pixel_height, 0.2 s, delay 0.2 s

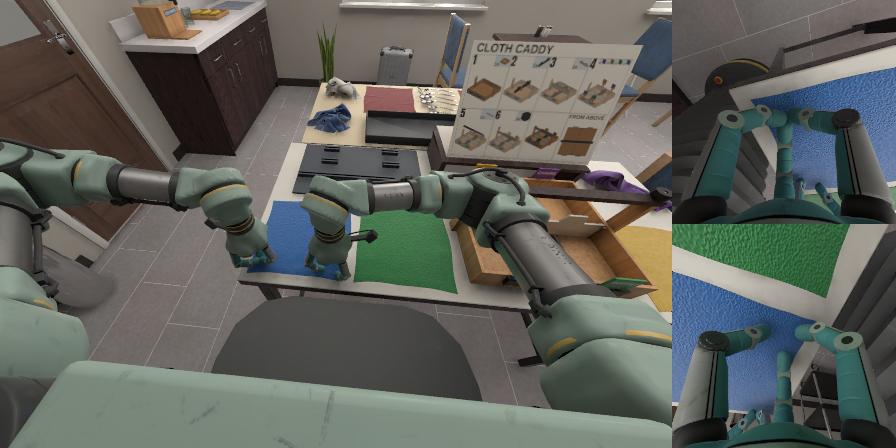R -11 515 262, 0 100 0, -36 0 -93, 32, tips 0 -26 145, 20 12 144, -20 12 144. L -194 515 282, 0 100 0, -16 0 99, 1, tips 0 12 139, 6 -2 136, -6 -3 137. Base. Head 5 52. Camera 529, 0 79 61, 100 0 0

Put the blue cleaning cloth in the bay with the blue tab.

R329266014500500500468t500511498i489494497m511494497 L260259014500500500523t500509507i512492510m490493510 B500500500
